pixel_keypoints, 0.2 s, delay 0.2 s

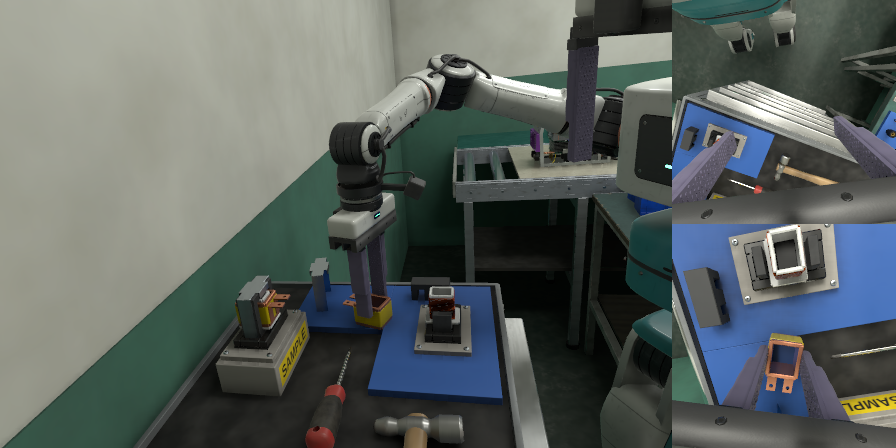R 59 125 762, 12 93 35, -53 36 -77, 41. L 292 -62 461, 12 93 35, 28 31 -91, 128. Base. Camera 429, -12 -93 -35

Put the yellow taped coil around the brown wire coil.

R529501493545593488526616499 L807210500 B500500500
